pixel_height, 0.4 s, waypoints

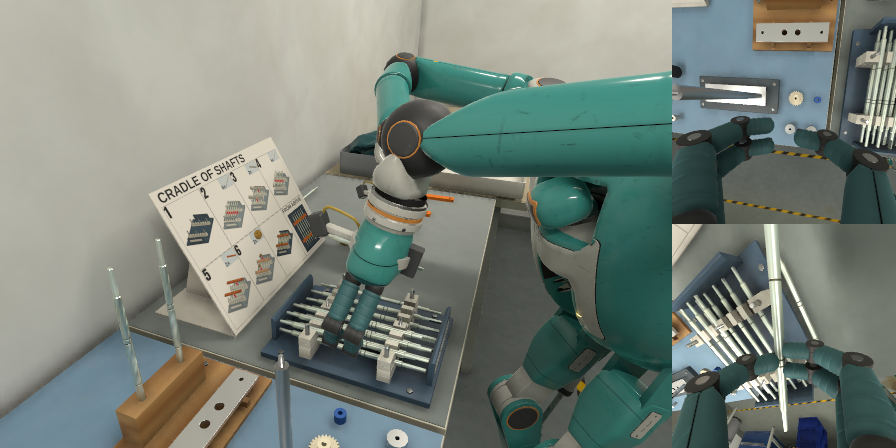R 89 437 762, -11 96 -24, 74 24 63, 2, tips 0 -13 129, 12 6 130, -12 6 130. L 19 334 398, -26 96 -4, 36 14 92, 19, tips 0 18 129, 12 -17 131, -12 -17 130. Base. Camera 554, 0 43 90, 100 -1 0

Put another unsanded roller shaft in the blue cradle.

R375293091501457514498t500518488i500484489m500484490 L349336220500500500501t500500500i500500500m500500500 B500500500
